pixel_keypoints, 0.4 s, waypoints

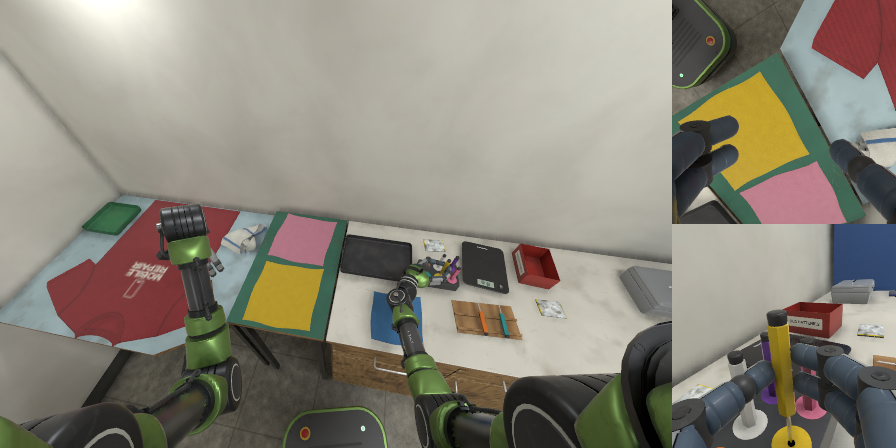R 392 157 917, 94 -21 27, 34 71 -62, 10, tips 0 -15 145, 12 13 146, -12 13 146. L -365 107 727, 0 66 75, -71 -53 46, 66, tips 0 42 145, 12 -41 146, -12 -41 146. Base. Camera 1771, 0 -65 -76

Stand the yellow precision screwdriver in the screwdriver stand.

R577581521603565517606571525t500508497i500494498m500495499 L355515500365540503381569497t500500500i500500500m500500500 B500500500
